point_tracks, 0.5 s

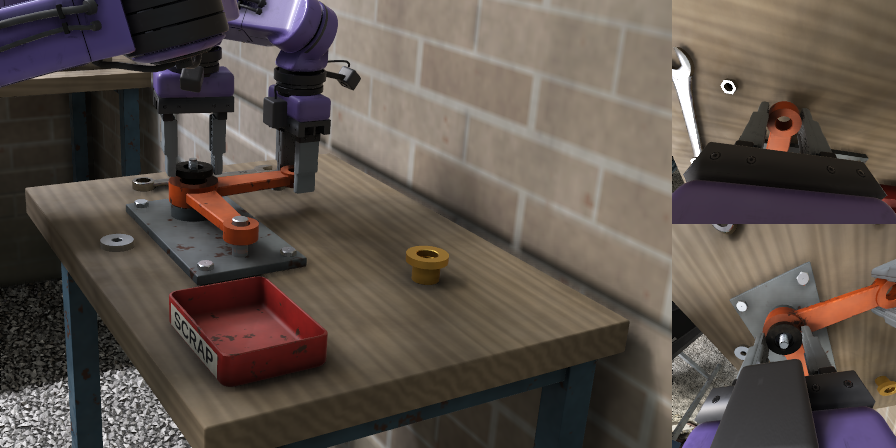R -184 -78 1219, -5 93 35, 95 -6 30, 49. L -56 -64 1304, -6 93 36, 49 34 -80, 42. Base. Camera 450, 5 -93 -35
0: (192.6, 71.1, 1.177)
1: (166.0, 164.1, 1.209)
2: (219.0, 161.9, 1.229)
10: (298.2, 91.8, 1.260)
11: (305.0, 183.8, 1.279)
12: (284.5, 170.2, 1.329)
base: (0.000, 0.000, 0.000)

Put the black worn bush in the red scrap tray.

0: (192.0, 63.8, 1.173)
1: (180.4, 162.1, 1.190)
2: (204.3, 150.7, 1.241)
10: (297.9, 90.7, 1.260)
11: (303.4, 181.6, 1.282)
12: (286.3, 170.7, 1.324)
